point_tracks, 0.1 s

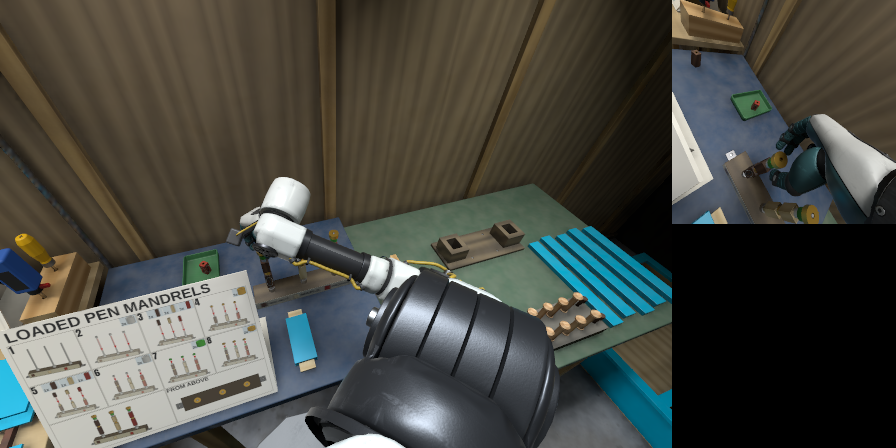R -176 58 711, -1 71 70, -74 -48 48, 29, tips 15 25 125, 24 68 126, 6 69 125, -10 40 66, -22 39 59. Base. Head -58 45. Camera 1552, 0 -71 -71
0: (250.6, 209.7, 0.627)
1: (266.8, 253.0, 0.700)
2: (253.9, 242.2, 0.723)
3: (0.015, 0.025, 0.125)
4: (0.024, 0.068, 0.126)
5: (0.006, 0.069, 0.125)
6: (-0.010, 0.040, 0.066)
7: (-0.022, 0.039, 0.059)
base: (0.000, 0.000, 0.000)
head: (-1.009, 0.782)

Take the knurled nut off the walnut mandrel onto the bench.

0: (250.0, 210.0, 0.626)
1: (262.4, 255.1, 0.695)
2: (258.0, 240.2, 0.728)
3: (0.015, 0.024, 0.125)
5: (0.006, 0.068, 0.126)
6: (-0.010, 0.041, 0.066)
7: (-0.021, 0.039, 0.060)
